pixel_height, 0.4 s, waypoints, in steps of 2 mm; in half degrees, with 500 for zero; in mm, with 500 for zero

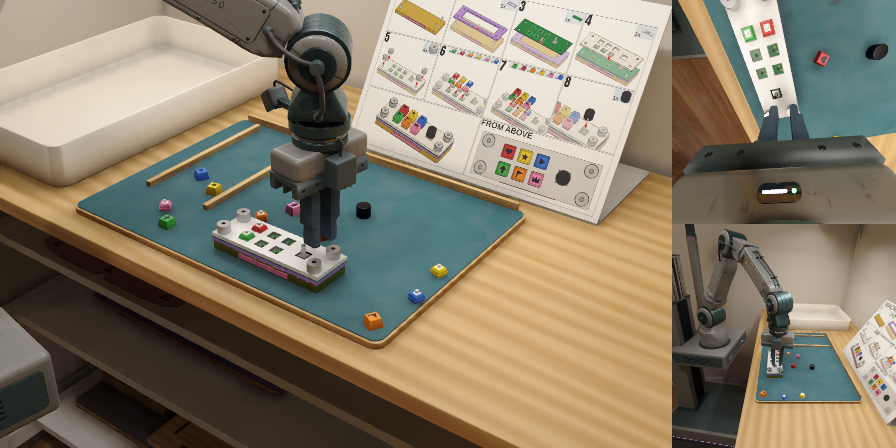R -21 576 939, -1 100 -1, 72 1 69, 16. Camera 1428, 0 52 86, 100 0 0

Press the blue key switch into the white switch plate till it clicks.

R412261422500520499500
